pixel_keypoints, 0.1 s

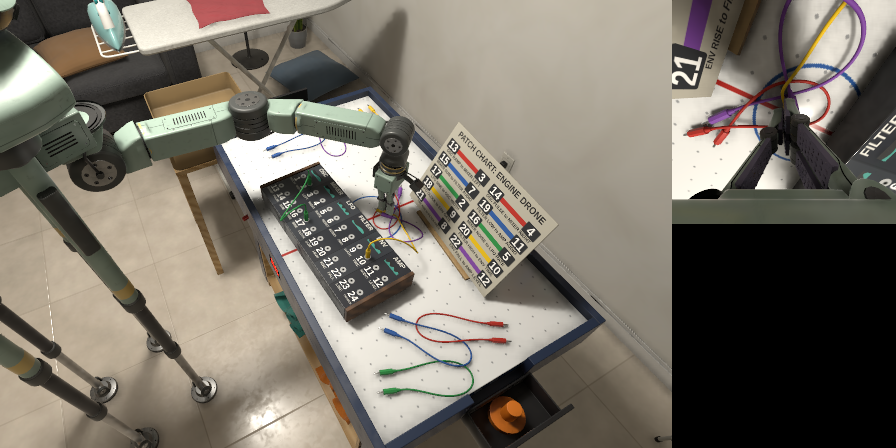R 140 -48 1156, 0 62 78, -59 63 -51, 0. Base. Camera 1660, 0 -63 -78

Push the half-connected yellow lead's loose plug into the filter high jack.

R553429506553468511545483500
